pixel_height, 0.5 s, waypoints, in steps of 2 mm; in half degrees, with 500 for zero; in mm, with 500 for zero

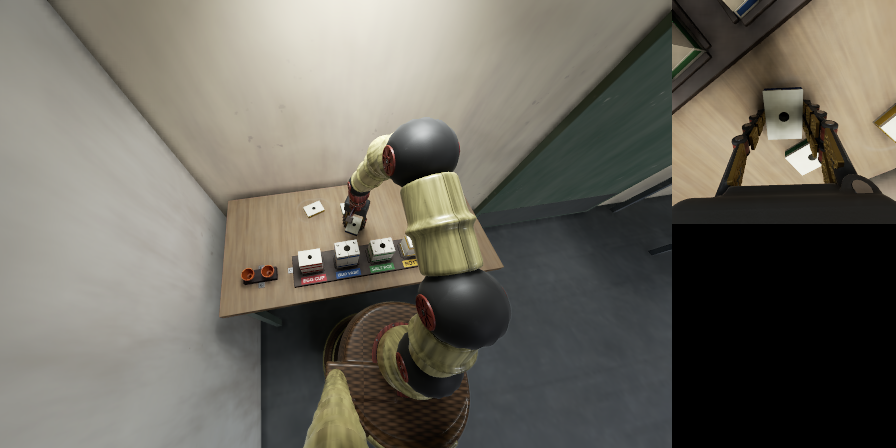R 83 877 492, 0 100 1, -93 0 37, 58. Camera 1723, 0 87 49, 100 0 0

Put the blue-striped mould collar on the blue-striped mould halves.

R335220485500550500492
